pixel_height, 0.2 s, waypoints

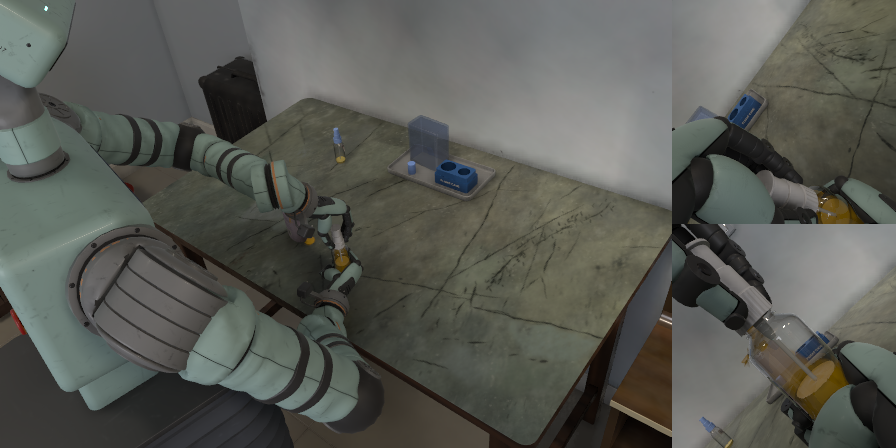R -114 798 879, -36 -7 93, 93 -3 36, 0, tips -17 19 86, 17 29 65, 5 24 60. L -98 729 828, -1 100 1, -78 1 -63, 16, tips 13 -24 105, 18 -53 106, 3 -52 105. Base. Camera 887, -9 64 76, 99 14 0

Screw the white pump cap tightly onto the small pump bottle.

R333248089500500500501t500500500i500502494m500503494 L336238159500548500484t500484495i499511497m500504498 B500500500
